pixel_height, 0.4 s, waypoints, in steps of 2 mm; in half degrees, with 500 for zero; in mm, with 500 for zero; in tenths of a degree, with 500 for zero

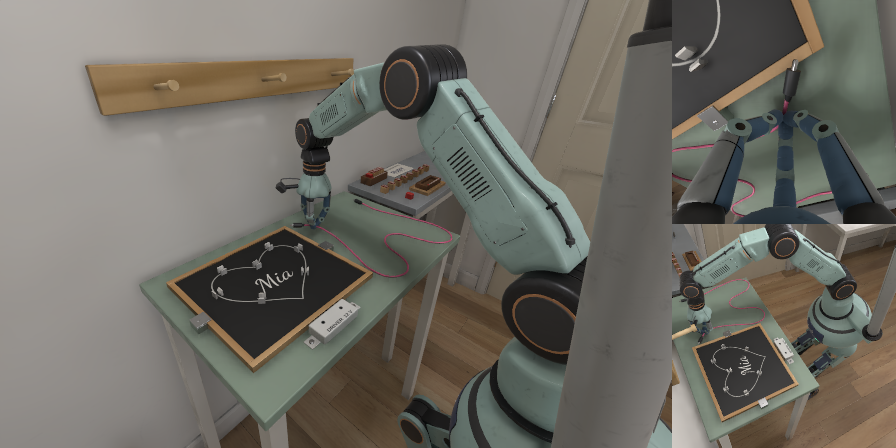R -48 455 794, 0 100 -2, 20 2 98, 0, tips 0 -10 148, 6 4 148, -3 4 147. Base. Camera 1271, 2 50 87, 100 -3 0

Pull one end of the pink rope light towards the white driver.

R290225407494445513539t500530480i467481470m531480470 B500500500
